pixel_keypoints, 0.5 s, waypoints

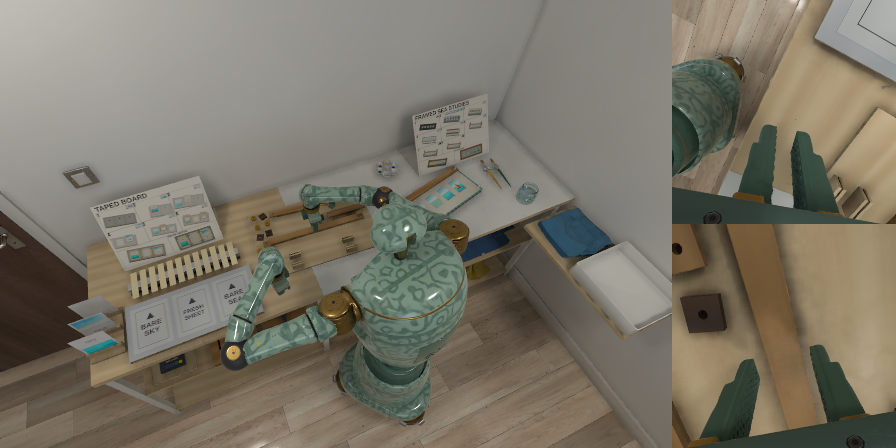R -98 6 1631, 2 59 81, 33 76 -56, 42. L -206 238 1348, 1 58 82, -59 -66 47, 14. Base. Camera 1382, -1 -58 -82

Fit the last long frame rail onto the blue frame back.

R475481515475498514479513514 L438573500
